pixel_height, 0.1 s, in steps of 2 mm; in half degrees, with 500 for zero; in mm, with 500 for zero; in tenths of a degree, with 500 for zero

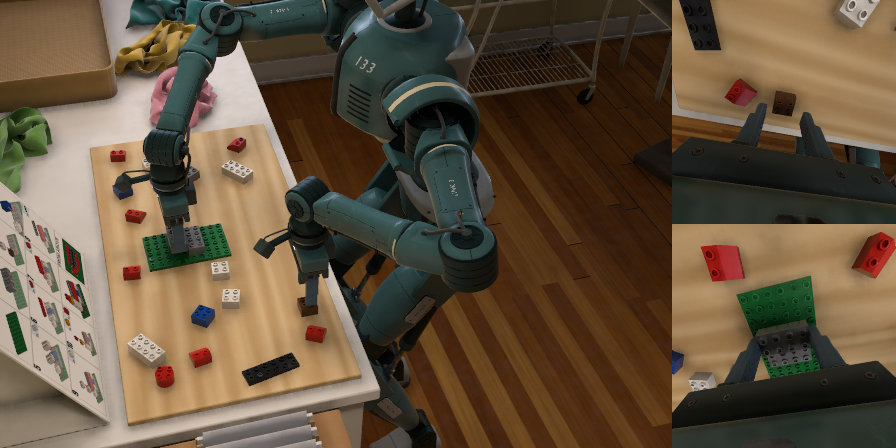R -279 1182 1321, 1 100 1, -31 -1 95, 63. L -21 1167 1165, 0 100 0, -26 0 96, 46. Base. Camera 2035, 2 66 75, 100 -3 0

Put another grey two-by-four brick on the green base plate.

R176238421500500500487 L307287434 B500500500
